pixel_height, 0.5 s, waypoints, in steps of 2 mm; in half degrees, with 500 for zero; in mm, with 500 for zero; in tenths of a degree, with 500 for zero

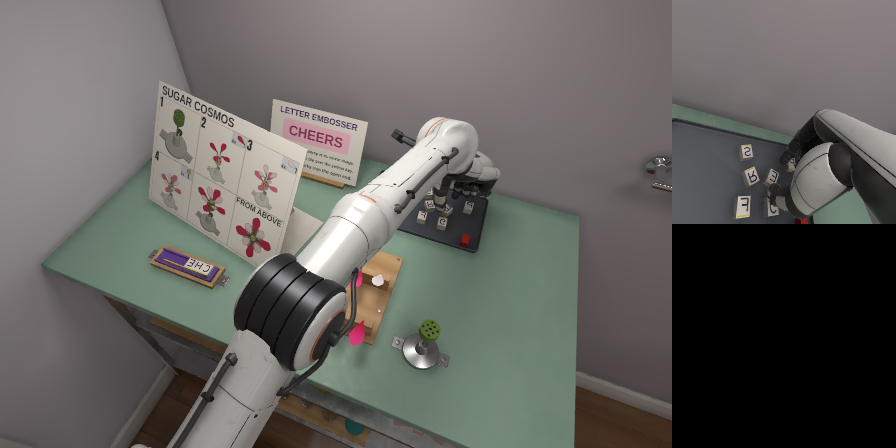R 273 696 634, 0 100 0, 73 0 69, 20, tips 21 38 176, 22 96 178, 9 62 105, -14 57 94, -31 56 84. Base. Camera 1634, 0 78 62, 100 0 0

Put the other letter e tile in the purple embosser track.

R451201458500499500499t500500500i500499500m500500501r500500500l500500500 B500500500
